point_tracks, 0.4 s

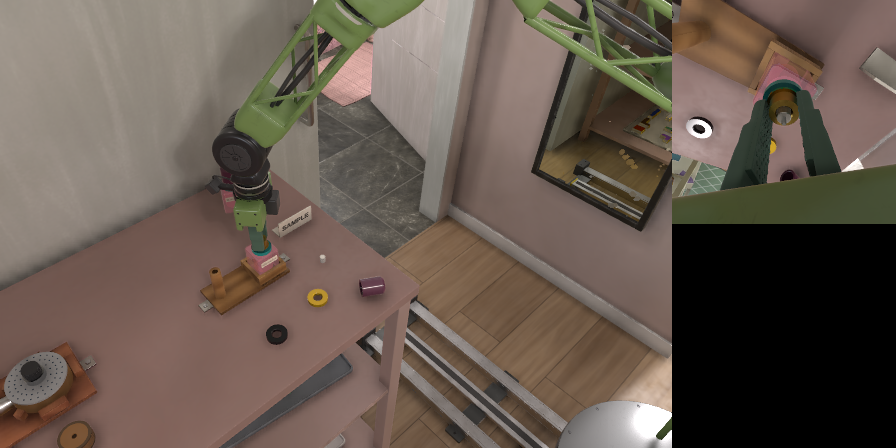R -149 38 1057, 0 72 69, 8 -69 72, 25. Base. Camera 1689, 0 -72 -69
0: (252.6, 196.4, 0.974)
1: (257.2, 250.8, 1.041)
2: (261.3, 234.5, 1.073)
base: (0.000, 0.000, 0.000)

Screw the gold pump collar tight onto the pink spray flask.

0: (252.5, 196.4, 0.974)
1: (256.6, 252.7, 1.037)
2: (261.9, 232.7, 1.076)
